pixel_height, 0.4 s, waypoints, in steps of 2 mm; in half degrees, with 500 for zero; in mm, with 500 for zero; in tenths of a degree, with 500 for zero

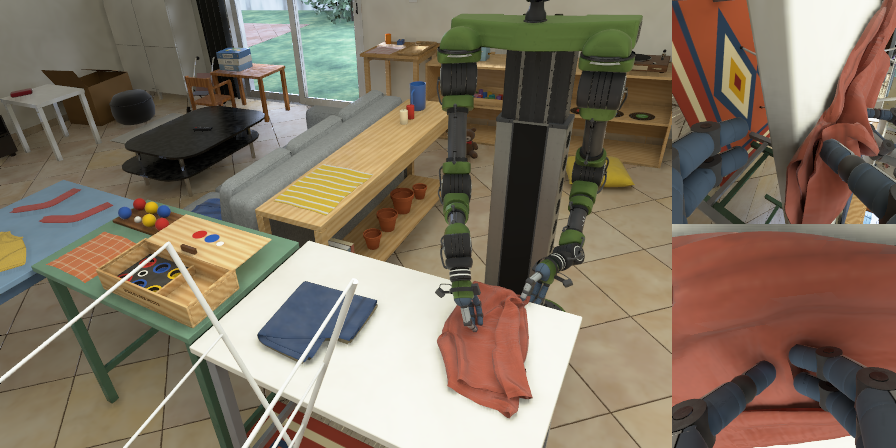R 308 1049 1104, 29 94 -19, 41 6 91, 11, tips 0 -15 145, 12 12 146, -12 14 146. L 495 1079 1220, -66 53 -54, -41 -85 -33, 52, tips 0 35 145, 12 -34 147, -12 -34 146. Base. Camera 1852, -5 52 85, 100 9 0

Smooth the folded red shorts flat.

R474324398501500500506t500500500i500512504m500500500 L525301384500500499501t500500500i500500500m500500500 B500500500
